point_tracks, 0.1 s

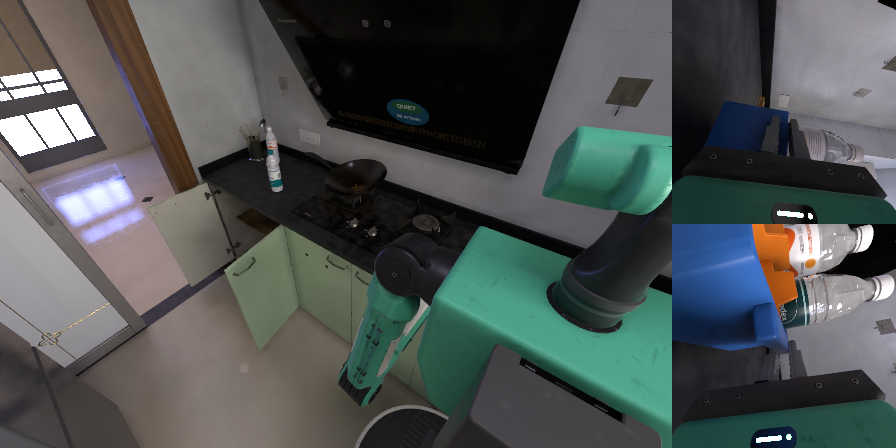R 691 253 852, 2 -64 77, -3 -77 -64, 14. L 522 171 961, 97 -18 17, -3 -78 -63, 14. Base. Camera 1687, -3 -78 -63
0: (589.0, 344.6, 0.759)
1: (559.6, 309.5, 0.863)
2: (565.1, 303.0, 0.841)
10: (455.6, 280.3, 0.941)
11: (488.5, 269.6, 0.951)
12: (485.5, 276.1, 0.972)
base: (0.000, 0.000, 0.000)

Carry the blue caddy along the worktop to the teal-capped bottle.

0: (589.2, 344.5, 0.759)
1: (561.0, 308.1, 0.857)
2: (564.2, 304.2, 0.845)
10: (455.3, 279.9, 0.941)
11: (487.7, 270.7, 0.954)
12: (486.0, 274.6, 0.966)
base: (-0.003, 0.007, -0.003)
